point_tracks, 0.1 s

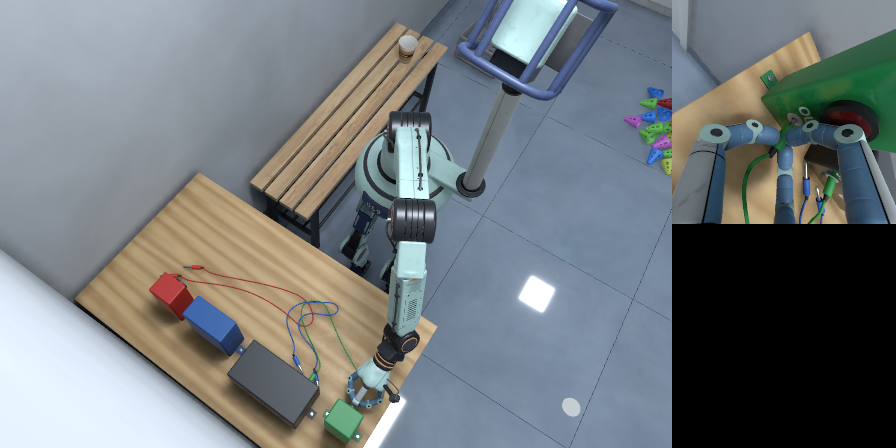R 53 501 1437, -48 83 30, -88 -42 -25, 10, tips 0 -14 132, 10 5 131, -12 8 132. Base. Camera 1551, 2 -46 -89
0: (375.5, 371.0, 1.401)
1: (358.6, 404.7, 1.441)
2: (349.3, 401.2, 1.433)
3: (0.000, -0.014, 0.132)
4: (0.010, 0.005, 0.131)
5: (-0.012, 0.008, 0.132)
base: (0.000, 0.000, 0.000)

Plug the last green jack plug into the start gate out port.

0: (374.3, 372.5, 1.399)
1: (356.0, 405.5, 1.438)
2: (349.6, 403.1, 1.433)
3: (-0.001, -0.003, 0.123)
4: (0.009, 0.004, 0.131)
5: (-0.002, -0.003, 0.122)
